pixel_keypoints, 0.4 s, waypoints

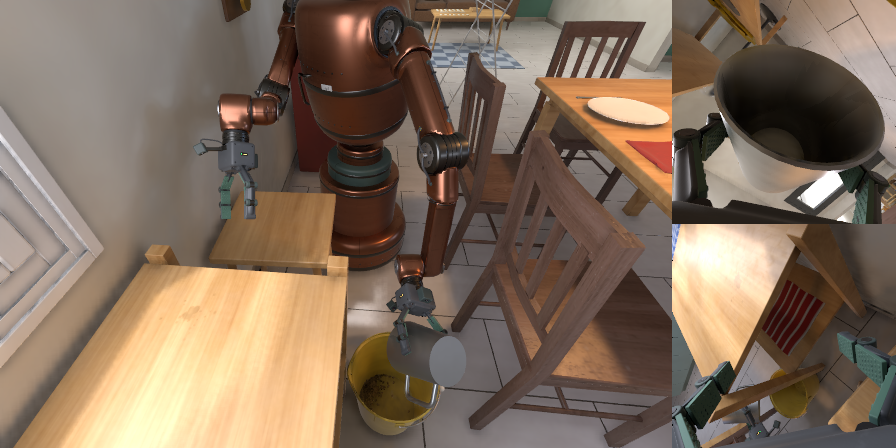R -245 -12 783, 0 100 3, -64 -2 77, 138. L 226 324 788, 2 73 -68, 88 31 36, 118. Camera 1282, -1 -74 -67

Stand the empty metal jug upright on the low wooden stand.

R400420501 L573631541599700540563689550
